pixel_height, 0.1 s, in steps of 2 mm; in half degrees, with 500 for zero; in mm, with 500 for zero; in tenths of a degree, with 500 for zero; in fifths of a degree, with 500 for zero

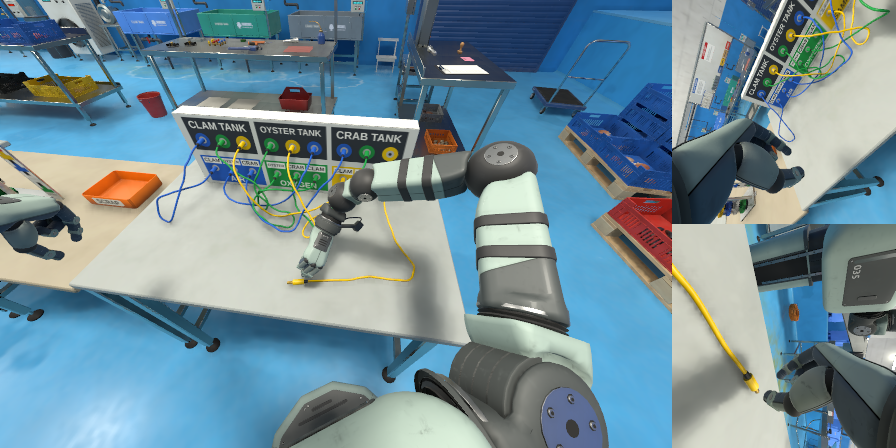R -76 496 295, -54 84 1, -8 -5 -100, 11, tips 13 23 104, 13 56 105, 5 37 62, -8 34 55. L -417 279 207, -20 98 2, -5 1 -100, 11, tips 13 -23 104, 13 -56 105, 6 -36 63, -8 -34 56. Base. Head -22 48. Camera 1360, 0 75 67, 100 0 0

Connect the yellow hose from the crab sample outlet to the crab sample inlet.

R303268428500498502501t500500500i500500500m500500500r500500500 L065244541500500500501t499500500i500500500m500500500r500500499 B500500500
